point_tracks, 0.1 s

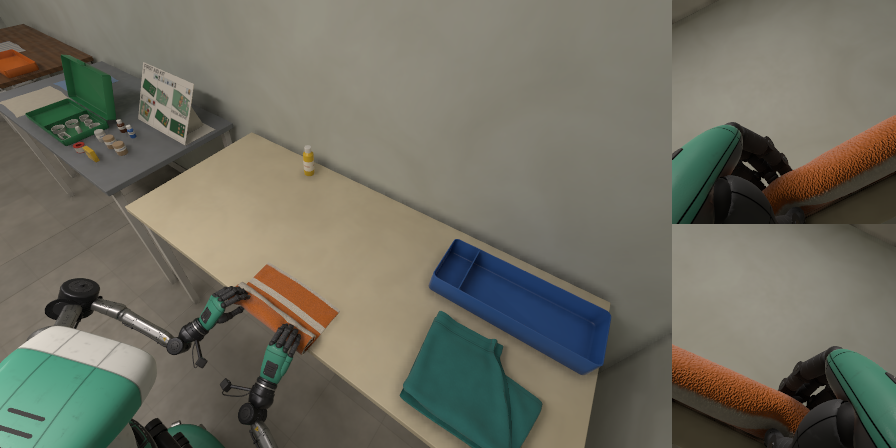R -148 324 970, 31 -42 86, 23 -84 -49, 22, tips 15 31 123, 21 67 125, 4 68 125, -13 66 122, -27 67 109. L -291 248 1039, 74 -18 65, -23 84 49, 25, tips 15 -28 123, 21 -69 125, 4 -68 125, -13 -67 122, -27 -68 109. Base. Camera 1761, 1 -68 -74
0: (265.6, 363.4, 0.868)
1: (284.2, 336.4, 0.981)
2: (286.3, 326.9, 0.960)
3: (0.015, 0.031, 0.123)
4: (0.021, 0.067, 0.125)
5: (0.004, 0.068, 0.125)
6: (-0.013, 0.066, 0.122)
7: (-0.027, 0.067, 0.109)
10: (206.6, 314.1, 0.961)
11: (243.4, 305.7, 1.050)
12: (244.7, 295.5, 1.028)
13: (0.015, -0.028, 0.123)
14: (0.021, -0.069, 0.125)
15: (0.004, -0.068, 0.125)
16: (-0.013, -0.067, 0.122)
17: (-0.027, -0.068, 0.109)
base: (0.000, 0.000, 0.000)

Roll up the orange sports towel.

0: (265.7, 362.2, 0.865)
1: (284.7, 333.9, 0.975)
2: (286.0, 327.8, 0.962)
3: (0.015, 0.036, 0.121)
4: (0.020, 0.062, 0.124)
5: (0.004, 0.067, 0.124)
6: (-0.013, 0.064, 0.122)
7: (-0.027, 0.065, 0.109)
10: (206.5, 312.9, 0.959)
11: (243.6, 303.1, 1.044)
12: (244.5, 296.4, 1.030)
13: (0.016, -0.034, 0.122)
14: (0.021, -0.065, 0.125)
15: (0.004, -0.066, 0.125)
16: (-0.013, -0.064, 0.122)
17: (-0.027, -0.066, 0.109)
